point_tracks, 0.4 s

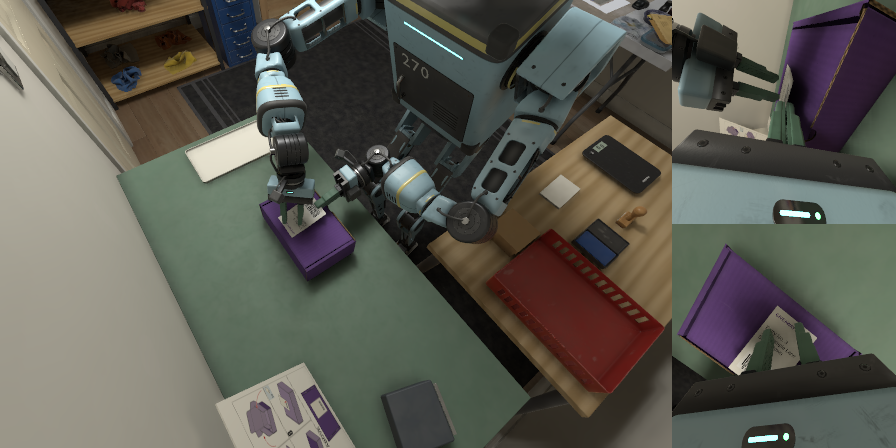R -117 -13 863, -7 75 66, -100 -9 0, 30. L -46 -54 891, -80 59 -7, 17 34 93, 0. Base. Camera 857, 4 -48 -87
0: (290.4, 181.1, 0.784)
1: (300.7, 219.2, 0.863)
2: (282.2, 217.4, 0.863)
10: (353.1, 178.5, 0.900)
11: (319.4, 204.9, 0.901)
12: (317.9, 202.1, 0.882)
base: (0.000, 0.000, 0.000)

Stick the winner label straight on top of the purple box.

0: (291.0, 184.7, 0.797)
1: (301.1, 221.9, 0.876)
2: (282.8, 220.2, 0.876)
10: (353.4, 179.9, 0.907)
11: (320.4, 207.0, 0.913)
12: (317.8, 202.4, 0.883)
